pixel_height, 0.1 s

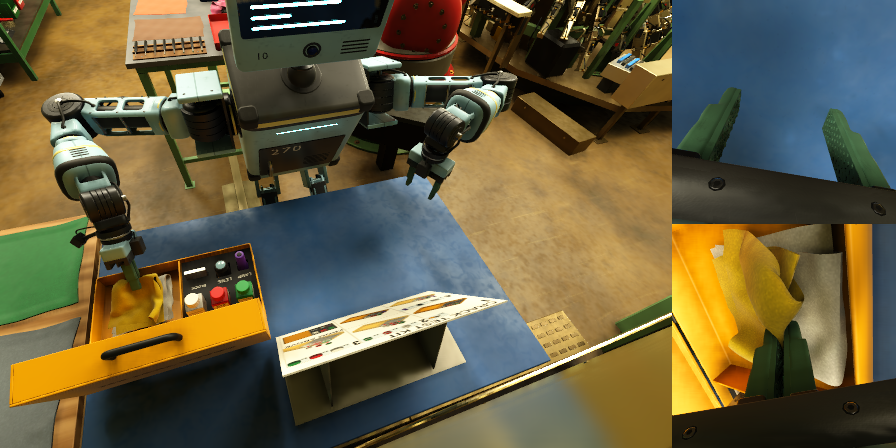R -445 756 370, 17 85 -50, -27 53 80, 3. L 283 673 653, 0 100 1, 75 1 -66, 67. Base. Camera 812, 5 80 60, 100 -6 0

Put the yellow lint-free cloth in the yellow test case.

R137283046494500498503 L420187139 B500500500
